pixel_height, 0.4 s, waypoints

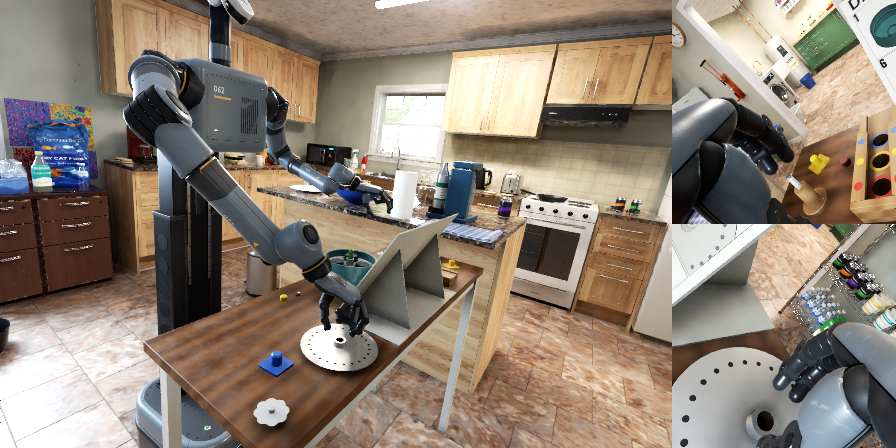R 47 397 664, 0 100 0, 100 0 -7, 40, tips 17 18 123, 26 75 124, 6 75 125, -13 40 67. L 198 250 1274, 43 90 -1, -89 42 15, 50, tips 17 -14 124, 27 -80 125, 6 -80 125, -13 -40 66. Camera 451, 2 24 97, 100 -9 0

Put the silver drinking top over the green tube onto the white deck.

R338337025500500500501t500500500i500500500m500501500r500500501 L379211201500500500501t500500500i500500500r500500500
